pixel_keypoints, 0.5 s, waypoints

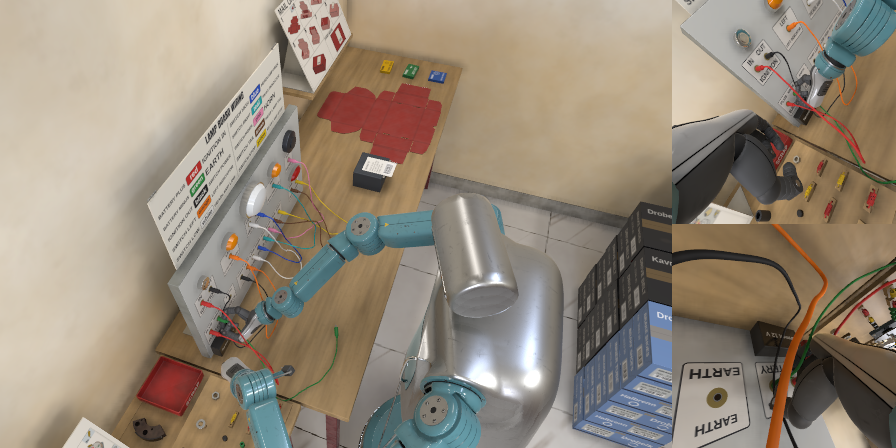R -329 274 1370, -95 -20 24, -18 98 10, 1, tips 17 34 107, 19 55 109, 6 45 63. L -229 392 1181, -1 64 77, 72 54 -44, 13, tips 18 -27 107, 18 -66 107, 6 -44 74. Base. Camera 1329, 0 -64 -77

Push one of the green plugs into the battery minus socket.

R424660495386637495385652496t501494500i499511499m500499507 L403692510408743493403728498t500500500i500500500m500500500 B500500500
